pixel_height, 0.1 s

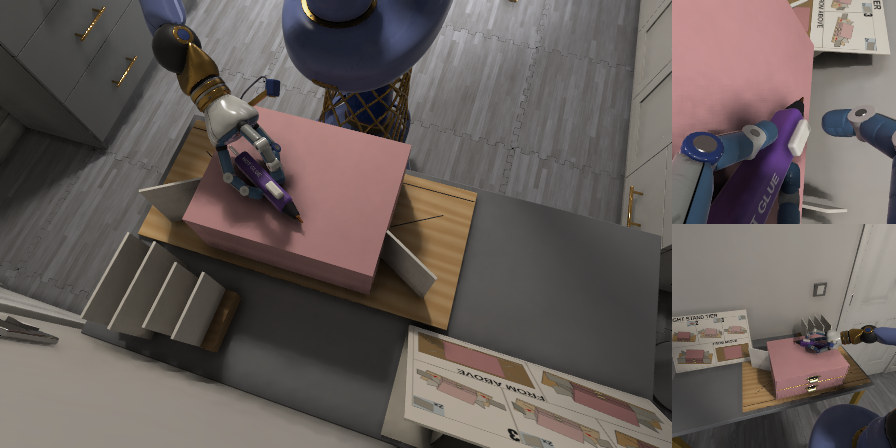R -130 622 325, 56 44 -70, -45 -55 -70, 41, tips 0 -14 147, 34 20 140, -25 20 147. Base. Camera 807, -4 93 36, 100 4 0

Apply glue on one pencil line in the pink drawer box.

R266170203500500500509t500493500i505503502m496502500 B500500500
